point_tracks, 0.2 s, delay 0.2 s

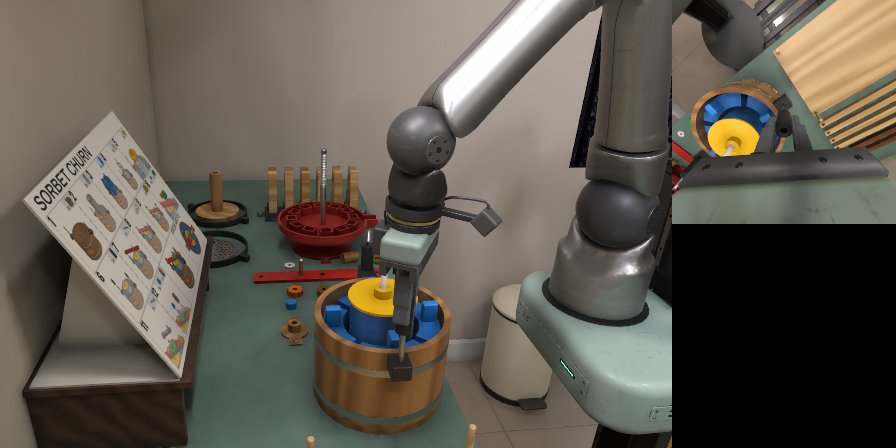R 89 110 730, -3 91 41, -37 37 -85, 21. Base. Camera 632, 3 -91 -41
0: (411.9, 223.3, 0.681)
1: (408.0, 300.3, 0.747)
2: (399.5, 316.0, 0.713)
base: (0.000, 0.000, 0.000)

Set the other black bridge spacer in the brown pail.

0: (409.0, 253.8, 0.698)
1: (403.3, 330.4, 0.756)
2: (399.1, 338.6, 0.739)
